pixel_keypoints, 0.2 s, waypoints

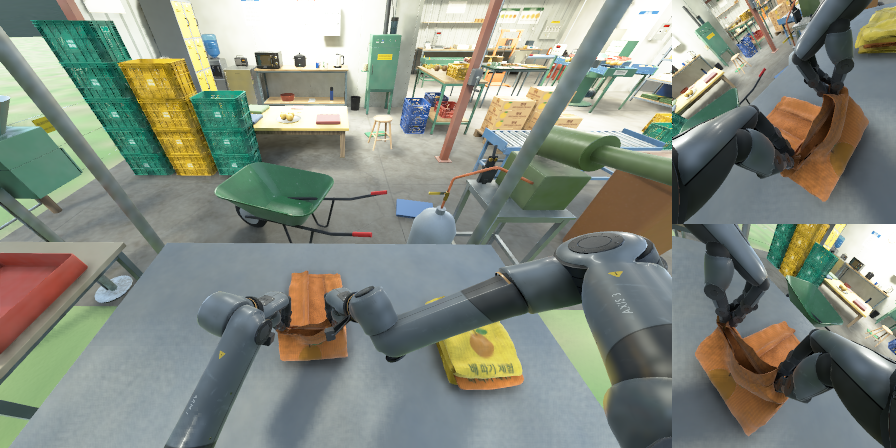R -6 265 621, -9 80 59, -44 -56 70, 0, tips 16 39 124, 24 52 125, 6 51 126, -13 47 121. L -142 272 613, 9 81 59, -39 57 -73, 0, tips 16 -38 124, 24 -50 125, 6 -50 126, -13 -48 121. Base. Head 0 42. Camera 761, 0 -74 -67

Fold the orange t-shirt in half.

R501603495498647498495636498t507540476i498475487m500484491r500501500 L437608495445654493451641503t508458476i498526486m500515492r500500500 B499500500
